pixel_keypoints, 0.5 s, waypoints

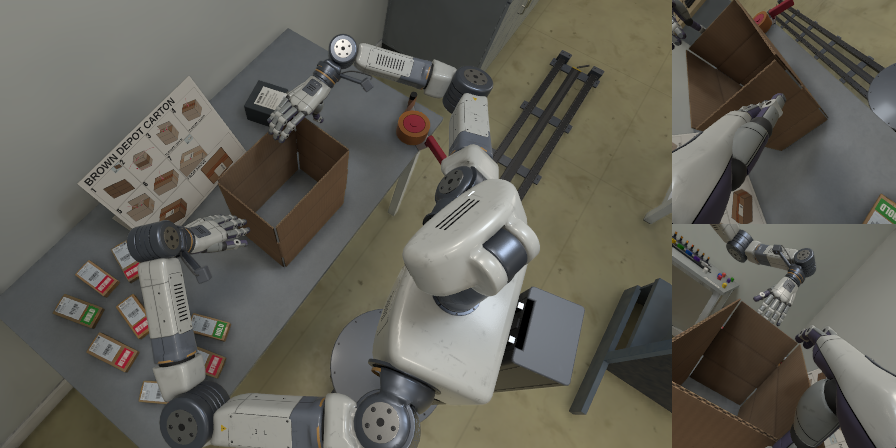R -92 -232 1098, -32 67 67, -56 44 -71, 96, tips 15 -37 106, 21 130 107, 4 131 108, -13 131 104, -30 123 86. L -282 77 995, -14 52 85, -62 62 -48, 29, tips 56 -104 75, 27 -141 100, 4 -153 102, -18 -144 98, -39 -121 88. Base. Camera 1227, 3 -40 -92

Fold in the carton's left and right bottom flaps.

R463327499464376499437397499t500500501i500500500m500500500r500500500l500502498 L389488518385538516398521513t501500500i500498497r500499499l500498497 B500500500
